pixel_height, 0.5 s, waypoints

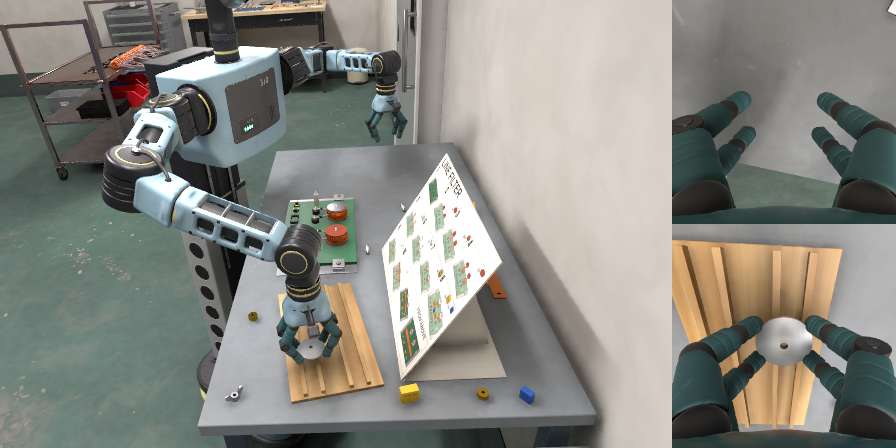R -85 660 635, 0 100 0, -97 0 -23, 35, tips 19 -25 130, 19 26 131, -19 26 130, -19 -25 130. L 128 563 1439, 0 100 0, -95 0 -31, 56, tips 18 36 131, 19 -36 131, -19 -36 131, -19 35 131. Base. Camera 713, -3 53 85, 100 6 0

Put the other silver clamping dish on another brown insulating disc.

R324266079500432500485t500504499i500493499m500493499r500507498 L385133150500500500501t500500500i500499500m500500500r500500500 B500500500
